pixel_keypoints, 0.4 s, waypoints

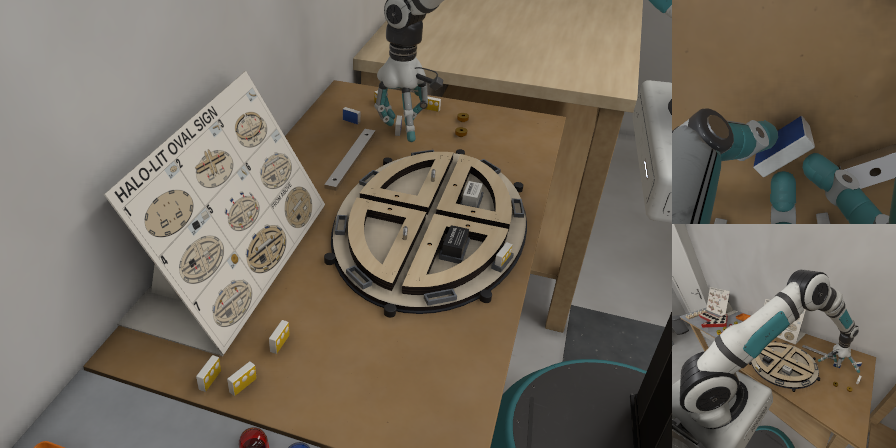R 145 -245 1570, 0 80 60, -99 -10 13, 27, tips 0 -21 146, 111 -36 131, 13 18 147, -13 17 146, -112 -36 129. Base. Camera 786, -1 -80 -60

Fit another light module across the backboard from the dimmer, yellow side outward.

R564271502569343502552342501t500506500i502499498m498497500r502497500l500500500 B500500500
